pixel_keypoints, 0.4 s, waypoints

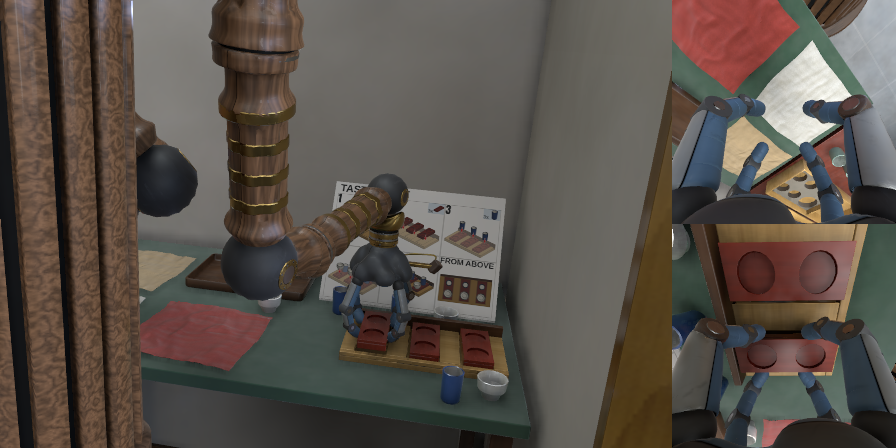R 83 211 1327, -6 96 29, -82 11 -57, 79, tips 0 -50 178, 49 -2 178, -2 49 178, -50 2 178. L -496 10 1331, -6 96 28, -16 27 -95, 79, tips 0 50 179, 49 0 179, 0 -49 179, -49 0 179. Base. Camera 617, 6 -96 -28

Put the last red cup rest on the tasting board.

R543574502553647498523659505t500510497i487511496m511487496r516489495 L262422500251517498277495502t500500500i500500500m500500500r500500500
